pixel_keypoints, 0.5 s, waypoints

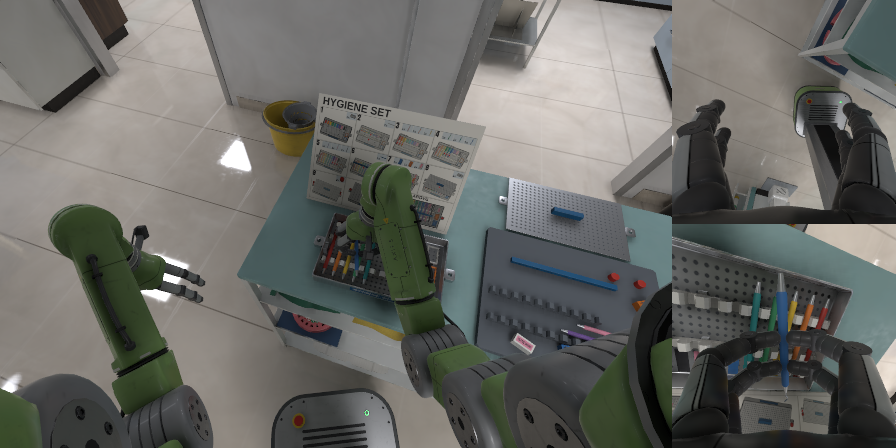R 50 61 798, -17 52 84, -98 -12 -13, 4, tips 18 -10 130, 18 10 131, -18 10 131, -18 -10 131. L -367 148 684, 0 54 84, 100 -8 5, 126, tips 18 74 147, 18 -74 147, -18 -74 147, -18 74 147. Base. Head -6 57. Camera 1643, 0 -54 -84

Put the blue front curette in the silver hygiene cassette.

R532498500523536500516535501t500504498i500493496m500493496r500508495 L299566498 B506514459
